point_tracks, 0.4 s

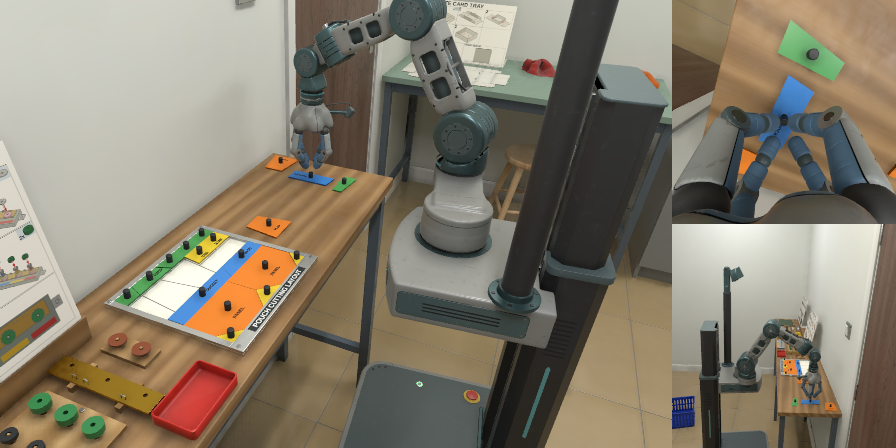R -66 -169 1371, -4 85 53, -67 37 -64, 22, tips 0 -20 157, 20 0 157, 0 21 157, -20 0 157. Base. Camera 634, 3 -85 -53
0: (310.7, 116.0, 1.308)
1: (315.5, 157.1, 1.384)
2: (304.5, 161.6, 1.357)
3: (0.000, -0.020, 0.157)
4: (0.020, 0.000, 0.157)
5: (0.000, 0.021, 0.157)
6: (-0.020, 0.000, 0.157)
base: (0.000, 0.000, 0.000)

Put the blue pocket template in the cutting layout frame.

0: (311.0, 127.5, 1.324)
1: (314.6, 167.9, 1.398)
2: (306.0, 171.6, 1.377)
3: (0.000, -0.015, 0.157)
4: (0.016, 0.000, 0.157)
5: (0.000, 0.017, 0.157)
6: (-0.016, 0.000, 0.157)
